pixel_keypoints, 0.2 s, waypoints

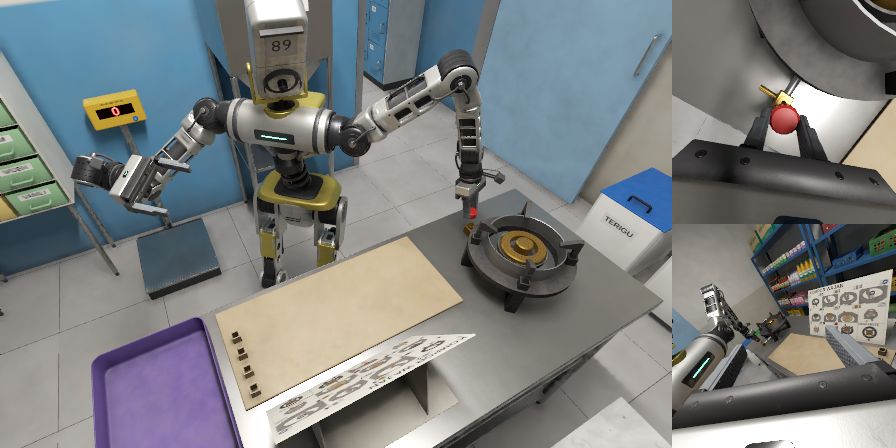R -363 -77 844, 98 21 -8, -22 86 -46, 110. L 442 -42 1230, 19 81 56, -68 52 -52, 36. Base. Camera 946, -1 -70 -71

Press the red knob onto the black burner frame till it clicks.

R290432500 L634448515632496522635491507 B500500500
